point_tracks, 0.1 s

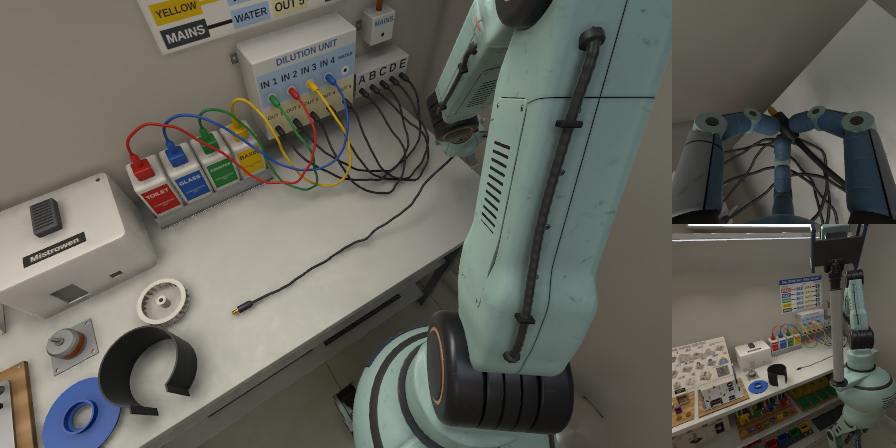R 308 -186 776, 44 0 90, -55 79 27, 13, tips 0 -14 131, 14 6 132, -14 6 132. Base. Head -32 58. Camera 695, 0 -53 -85
0: (458.8, 132.3, 0.668)
1: (468.6, 139.1, 0.771)
2: (459.4, 150.9, 0.780)
3: (0.000, -0.014, 0.131)
4: (0.014, 0.006, 0.132)
5: (-0.014, 0.006, 0.132)
base: (0.000, 0.000, 0.000)
head: (-0.557, 1.011)

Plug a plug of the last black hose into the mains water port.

0: (461.8, 109.8, 0.646)
1: (462.7, 118.0, 0.756)
2: (458.1, 126.3, 0.760)
3: (0.000, -0.013, 0.131)
4: (0.004, 0.003, 0.126)
5: (-0.004, 0.004, 0.126)
